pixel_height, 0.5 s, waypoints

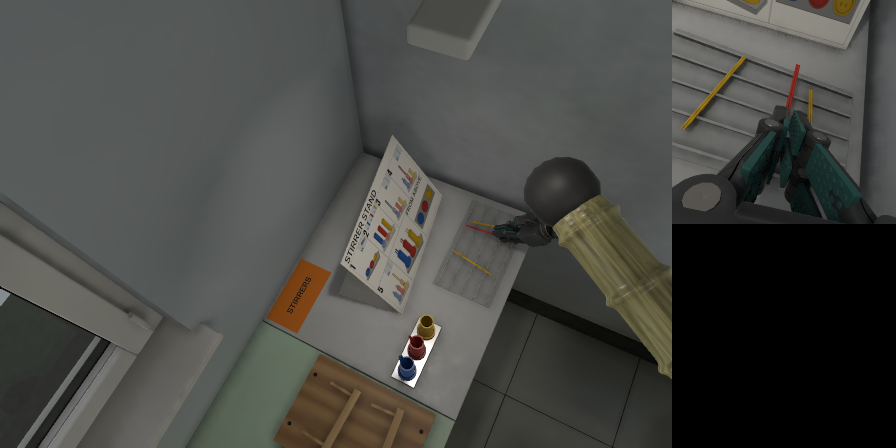R 288 1403 655, -58 77 28, 43 -1 90, 5. Base. Camera 1467, -12 88 45, 99 13 0

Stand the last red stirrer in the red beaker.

R503233071495506502495 B500500500
